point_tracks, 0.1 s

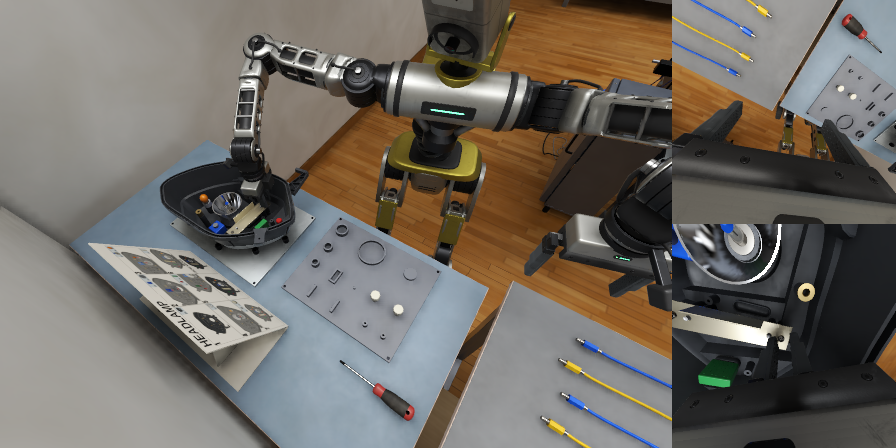R -222 -73 974, 7 55 83, 19 -82 53, 17. L 370 83 485, 6 57 82, -94 -23 23, 110. Base. Camera 836, -7 -57 -82
0: (253.4, 173.3, 0.875)
1: (262.4, 204.3, 0.964)
2: (266.1, 195.0, 0.984)
10: (626.3, 235.6, 0.386)
11: (526.7, 265.6, 0.500)
12: (620.3, 288.2, 0.470)
base: (0.000, 0.000, 0.000)

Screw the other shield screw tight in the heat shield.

0: (253.4, 173.5, 0.876)
1: (265.0, 205.0, 0.963)
2: (263.7, 194.7, 0.987)
10: (625.8, 235.5, 0.386)
11: (526.3, 265.5, 0.500)
12: (620.0, 288.1, 0.470)
